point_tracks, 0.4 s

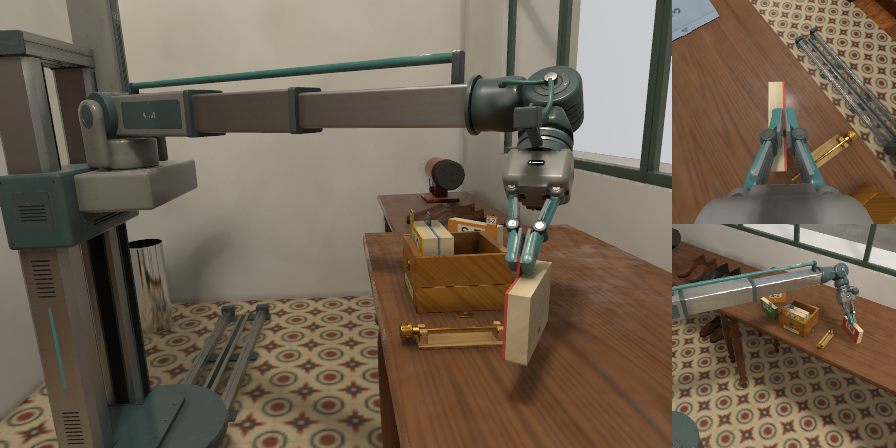R 205 36 510, -34 85 -41, -84 -8 54, 2. Camera 1090, -5 -97 -22
0: (538.8, 168.4, 0.559)
1: (531.5, 256.7, 0.504)
2: (510.2, 254.2, 0.516)

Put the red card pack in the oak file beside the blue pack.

0: (493.7, 126.9, 0.650)
1: (496.3, 198.0, 0.591)
2: (479.9, 197.7, 0.598)
